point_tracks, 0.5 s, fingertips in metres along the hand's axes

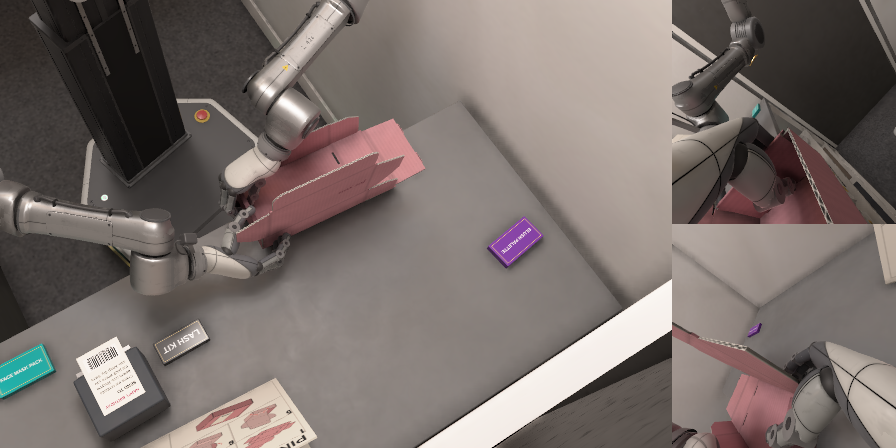R -131 4 1337, 46 -68 56, 72 66 21, 64, tips 12 10 134, 25 91 135, 6 91 135, -11 92 131. L -186 -39 1416, -4 63 77, 88 -35 33, 7, tips 17 -38 132, 25 -60 134, 6 -61 134, -11 -63 130. Base. Camera 2170, 5 -39 -92
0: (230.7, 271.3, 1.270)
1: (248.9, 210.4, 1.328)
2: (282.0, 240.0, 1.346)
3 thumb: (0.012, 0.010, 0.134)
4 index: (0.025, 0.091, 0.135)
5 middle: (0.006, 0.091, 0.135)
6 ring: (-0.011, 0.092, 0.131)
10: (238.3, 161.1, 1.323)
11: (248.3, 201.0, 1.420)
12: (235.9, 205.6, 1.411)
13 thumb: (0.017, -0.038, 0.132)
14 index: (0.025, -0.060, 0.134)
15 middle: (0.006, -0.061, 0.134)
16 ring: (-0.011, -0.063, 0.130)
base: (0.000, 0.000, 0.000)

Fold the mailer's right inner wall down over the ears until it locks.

0: (237.8, 278.8, 1.264)
1: (253.5, 217.0, 1.323)
2: (287.4, 245.6, 1.342)
4 index: (0.025, 0.091, 0.136)
10: (241.3, 168.1, 1.318)
11: (250.0, 208.0, 1.414)
12: (240.9, 211.7, 1.408)
13 thumb: (0.016, -0.067, 0.120)
14 index: (0.022, -0.039, 0.124)
15 middle: (0.006, -0.051, 0.129)
16 ring: (-0.011, -0.060, 0.129)
